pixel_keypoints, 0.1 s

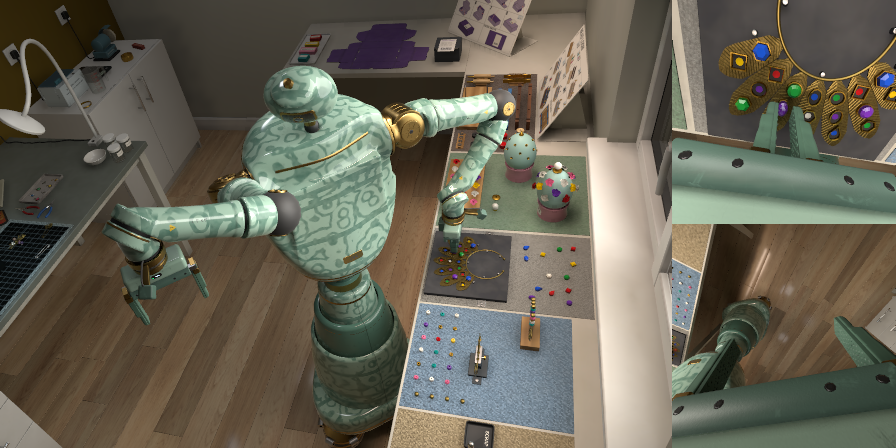R -313 156 1107, 16 71 68, -89 41 -21, 110. L 378 71 1818, 17 71 68, -28 70 -66, 15. Base. Camera 1397, -16 -71 -68

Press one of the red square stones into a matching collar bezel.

R315556500 L626493488625541487627527491 B500500500
